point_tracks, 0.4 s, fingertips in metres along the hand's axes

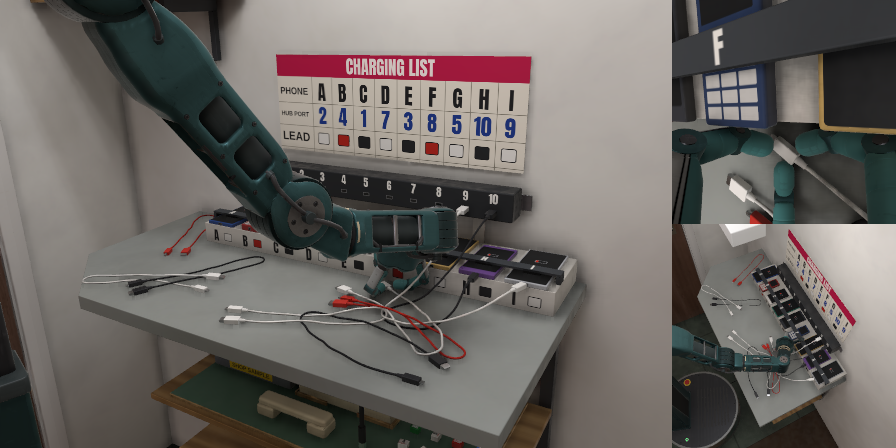R 92 113 1146, -15 67 73, 33 73 -60, 22, tips 0 -19 136, 18 10 137, -16 9 137. Base. Camera 491, -3 -94 -33
0: (399.4, 241.9, 1.059)
1: (380.3, 274.9, 1.159)
2: (389.0, 292.7, 1.134)
3 thumb: (0.000, -0.019, 0.136)
4 index: (0.018, 0.010, 0.137)
5 middle: (-0.016, 0.009, 0.137)
base: (0.000, 0.000, 0.000)

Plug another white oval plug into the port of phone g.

0: (399.4, 244.4, 1.060)
1: (381.3, 279.1, 1.157)
2: (388.0, 292.8, 1.137)
3 thumb: (0.000, -0.014, 0.136)
4 index: (0.014, 0.008, 0.137)
5 middle: (-0.013, 0.007, 0.137)
